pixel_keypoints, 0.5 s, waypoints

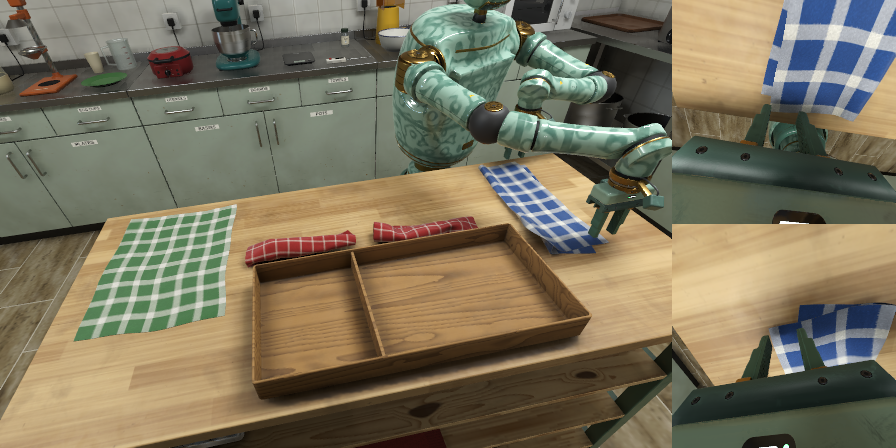R 623 13 823, 8 79 60, -98 16 -9, 36. L 561 -221 1112, 5 76 64, -99 12 -6, 36. Base. Camera 606, -6 -77 -63

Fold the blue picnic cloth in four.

R782457514770516517748522518 L684351517665406516681403516 B500500500
